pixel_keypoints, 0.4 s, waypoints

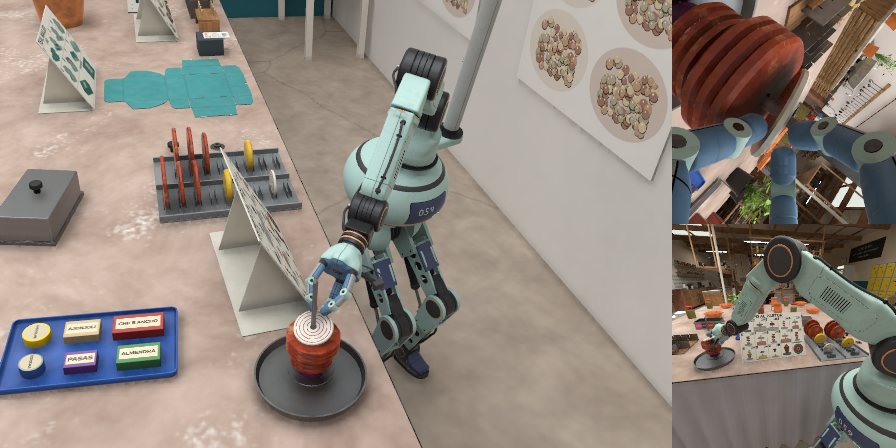R -31 172 1323, -41 79 -46, -8 -53 -84, 15, tips 0 -21 146, 10 6 144, -12 6 146. Base. Camera 1060, 6 -82 -56

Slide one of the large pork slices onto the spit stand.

R512543514491621521488605509t500496500i511507502m490506500
